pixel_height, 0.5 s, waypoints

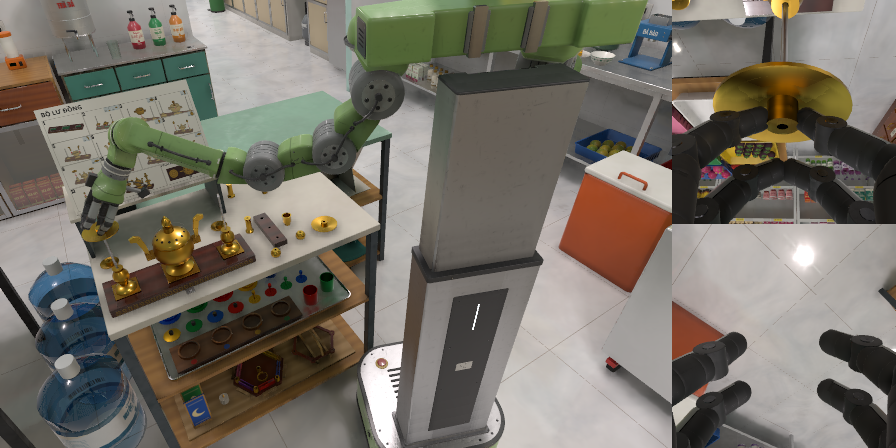R 668 690 1373, 6 97 24, -97 0 24, 45, tips 18 -31 147, 18 31 147, -18 30 147, -18 -31 147. L -608 649 858, -52 81 -26, 44 0 -90, 14, tips 19 14 146, 18 -16 146, -18 -5 143, -18 5 143. Base. Camera 901, -2 61 79, 100 3 0

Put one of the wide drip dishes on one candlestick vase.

R539133211500500500501t500500500i500500500m500500500r500500500 L100242196500500500487t500480490i502531484m500522487r500478487 B500500500
